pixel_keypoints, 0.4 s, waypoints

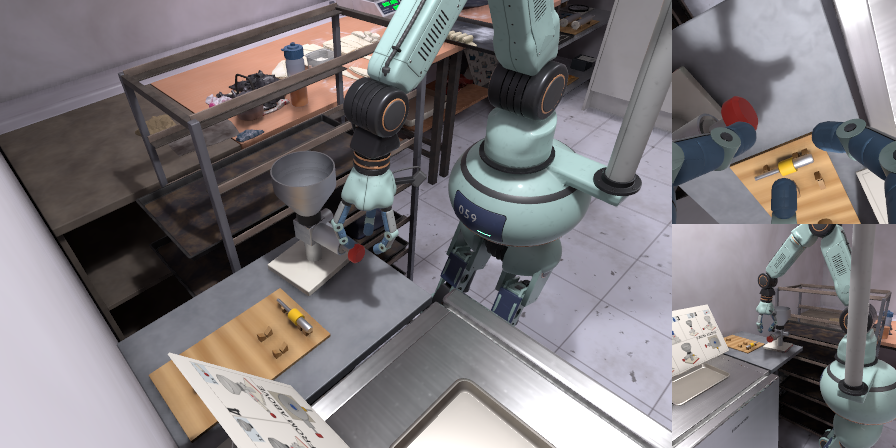R 54 27 838, -2 80 60, -24 58 -78, 42, tips 0 -29 147, 25 15 147, -24 14 147. Base. Camera 743, -6 -76 -65

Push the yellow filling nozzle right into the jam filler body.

R498481460495542471503580466t500500500i500500499m500500500 B500500500
